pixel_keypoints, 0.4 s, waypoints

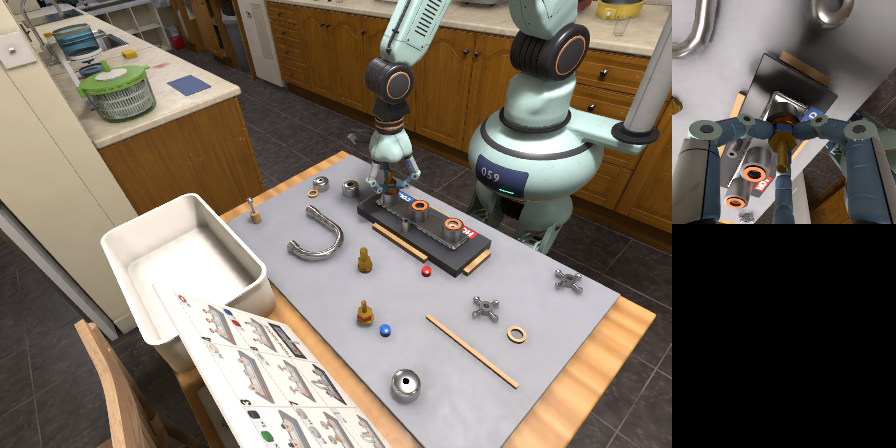R 130 -89 862, 12 75 66, 79 -47 40, 24, tips 0 -21 132, 17 10 132, -17 9 133. Base. Camera 1472, -12 -74 -66

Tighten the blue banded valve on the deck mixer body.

R553376501549452493558435508t500497500i504502500m496503500
